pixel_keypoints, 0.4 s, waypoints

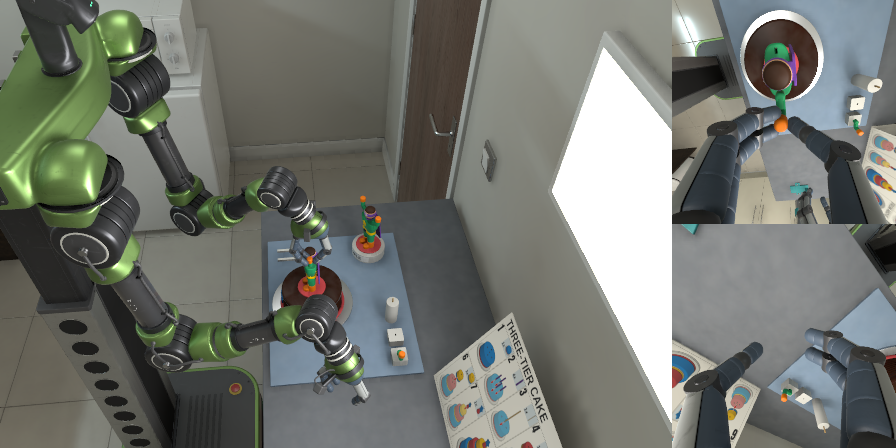R 18 373 1300, 1 69 73, -78 -45 43, 45, tips 0 -32 146, 12 31 146, -12 31 146. L -63 86 1459, 0 72 70, 99 10 -9, 6, tips 0 11 146, 12 -12 147, -12 -12 147. Base. Camera 1370, 0 -69 -72

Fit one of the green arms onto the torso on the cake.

R507707500518759501497736499t500500500i500500500m500500500 L473503508478555507471554507t500497499i500503499m500502500 B500500500
